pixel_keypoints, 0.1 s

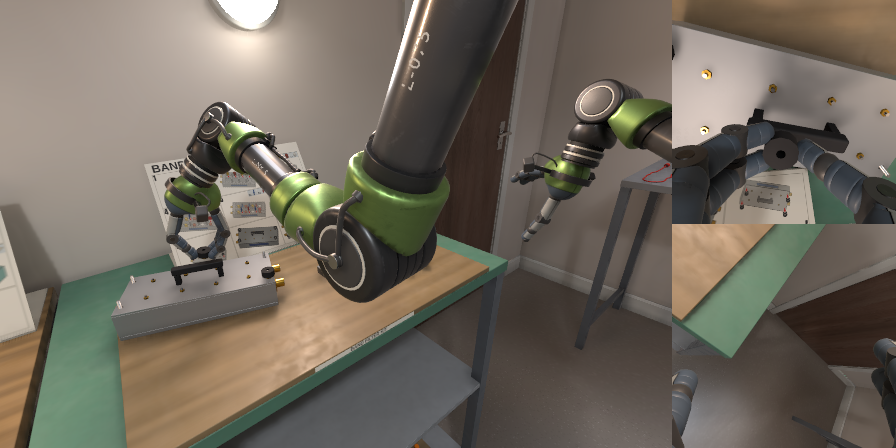R 417 -41 711, -15 44 88, 16 -87 46, 126, tips 0 -75 146, 12 74 147, -12 74 147. L -258 51 621, -6 87 48, -90 16 -40, 15, tips 0 16 146, 12 -16 147, -12 -16 146. Base. Camera 404, -6 -92 -38

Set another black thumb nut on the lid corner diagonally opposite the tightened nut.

R728424500690514500683431500i500500500m500500500 L315453516323541510335537503t500491497i500507497m500507498 B500500500
